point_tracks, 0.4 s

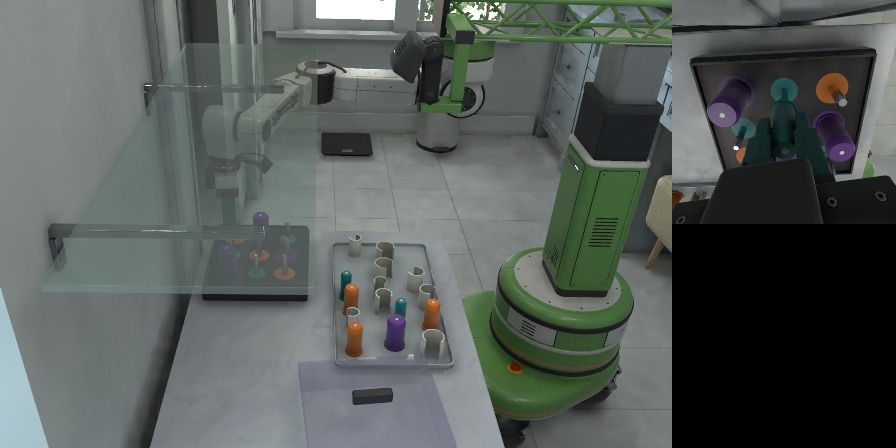R -244 -20 1500, -3 85 52, -16 -52 84, 23. Base. Camera 929, 3 -85 -53
0: (225.1, 167.3, 1.437)
1: (228.6, 219.2, 1.482)
2: (228.2, 209.6, 1.518)
base: (0.000, 0.000, 0.000)

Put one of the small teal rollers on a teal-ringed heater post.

0: (225.7, 180.7, 1.454)
1: (228.8, 228.9, 1.509)
2: (228.7, 224.4, 1.526)
